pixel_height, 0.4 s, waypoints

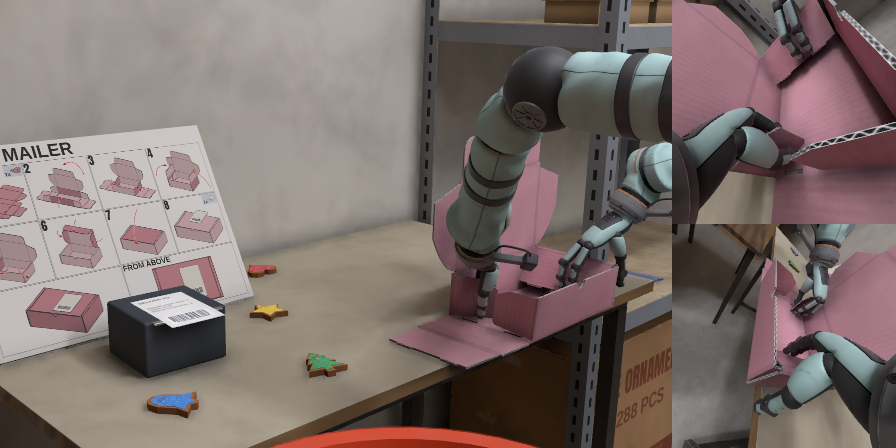R 423 435 1351, 2 100 2, -97 3 -22, 78, tips 14 -1 105, 18 85 104, 3 95 104. L 226 456 1274, -7 99 8, -28 6 -96, 0, tips 15 -34 104, 21 -44 105, 3 -44 104. Base. Camera 471, 0 25 97, 100 -1 0

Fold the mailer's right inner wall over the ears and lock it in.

R596283034500500500495t499499500i500495501m500493501 L480317002499501500500t500480491i495512494m501505497 B500500500
